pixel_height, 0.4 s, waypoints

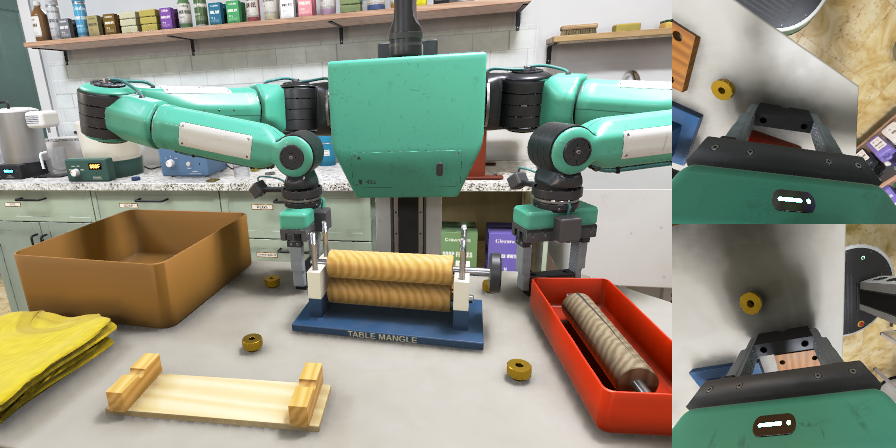R -66 310 763, 0 100 1, 28 -1 96, 74. L 324 309 674, 0 100 1, 99 0 11, 74. Base. Camera 334, -1 29 96, 100 5 0

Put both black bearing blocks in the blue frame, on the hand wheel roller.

R308211143498500500488 L524222130499451502488 B500500500
